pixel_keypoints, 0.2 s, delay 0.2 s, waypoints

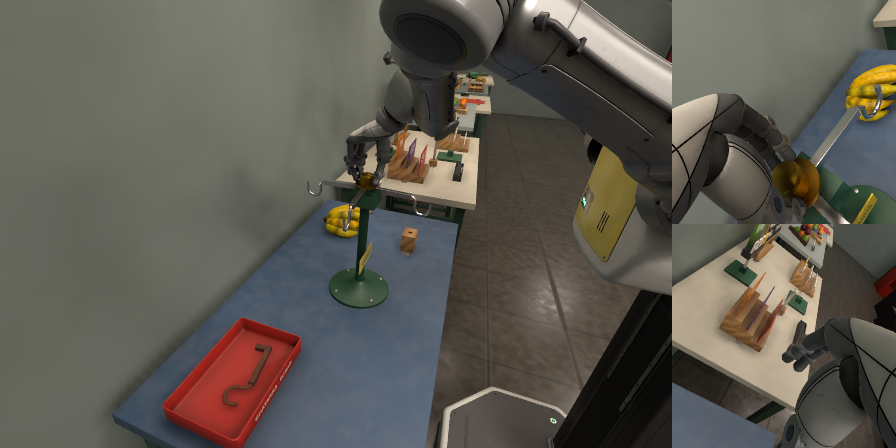R 247 -346 1067, -2 88 48, 44 -42 79, 104, tips 9 -10 133, 26 113 134, 7 112 136, -11 44 71. L 74 -112 792, -2 88 48, 70 35 -62, 37, tips 14 -24 134, 26 -77 136, 6 -77 135, -11 -43 71. Base. Camera 616, 3 -88 -48

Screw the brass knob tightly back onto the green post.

R581275501571342505581332497t500500500m500500500r500499499 L535350502543427529517427475t500500500i500500500m500500501r500500500 B500500500
